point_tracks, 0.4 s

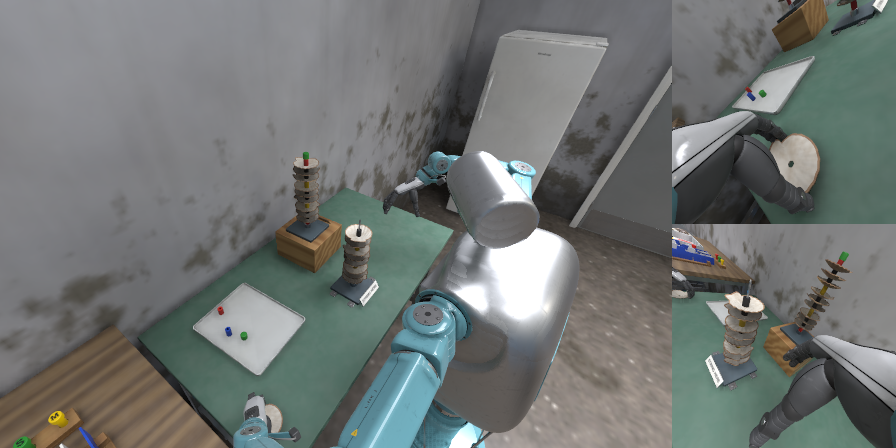R 248 -44 1153, -8 94 34, -99 -12 9, 96, tips 15 -13 123, 24 106 124, 7 106 125. L -188 524 807, 6 74 67, 45 58 -69, 85, tips 15 2 124, 24 -97 125, 6 -99 125. Base. Camera 930, 4 -79 -61
0: (405.7, 180.1, 1.112)
1: (416.2, 213.1, 1.148)
2: (385.2, 209.6, 1.159)
3: (0.015, -0.013, 0.123)
4: (0.024, 0.106, 0.124)
5: (0.007, 0.106, 0.125)
10: (252.9, 405.8, 0.727)
11: (269.9, 442.8, 0.771)
12: (258.5, 402.0, 0.843)
13: (0.015, 0.002, 0.124)
14: (0.024, -0.097, 0.125)
15: (0.006, -0.099, 0.125)
base: (0.000, 0.000, 0.000)

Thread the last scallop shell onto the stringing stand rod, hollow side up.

0: (405.6, 180.0, 1.112)
1: (416.1, 213.1, 1.148)
2: (385.1, 209.6, 1.159)
3: (0.015, -0.012, 0.123)
5: (0.006, 0.106, 0.125)
10: (256.2, 387.4, 0.721)
11: (272.4, 422.9, 0.769)
12: (262.2, 388.8, 0.832)
13: (0.015, -0.012, 0.125)
14: (0.024, -0.089, 0.126)
15: (0.006, -0.093, 0.125)
